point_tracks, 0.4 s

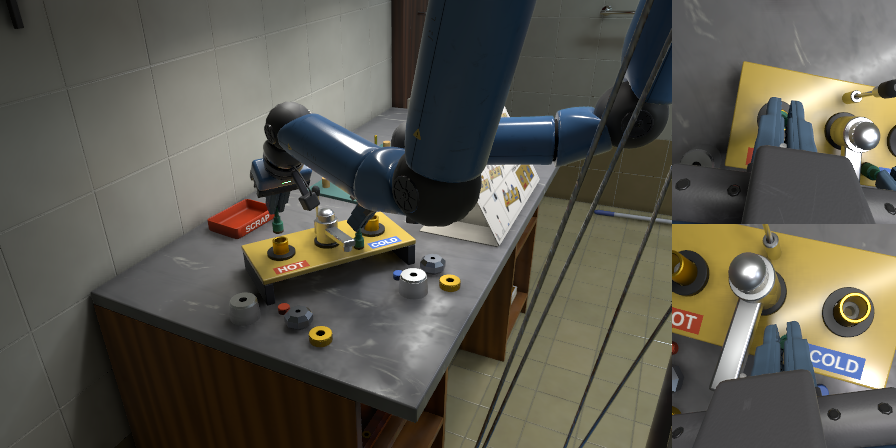R 42 -6 1082, -38 57 72, 67 -37 64, 7. L -114 -37 1054, -19 51 84, 91 -23 35, 7. Base. Camera 601, -5 -89 -45
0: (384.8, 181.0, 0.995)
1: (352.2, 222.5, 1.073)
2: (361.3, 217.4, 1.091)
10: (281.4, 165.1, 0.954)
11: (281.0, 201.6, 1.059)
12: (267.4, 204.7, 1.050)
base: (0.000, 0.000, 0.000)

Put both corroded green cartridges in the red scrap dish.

0: (385.8, 186.5, 1.000)
1: (355.3, 227.4, 1.081)
2: (362.0, 223.6, 1.093)
10: (280.7, 158.6, 0.947)
11: (278.7, 196.6, 1.051)
12: (268.6, 198.9, 1.045)
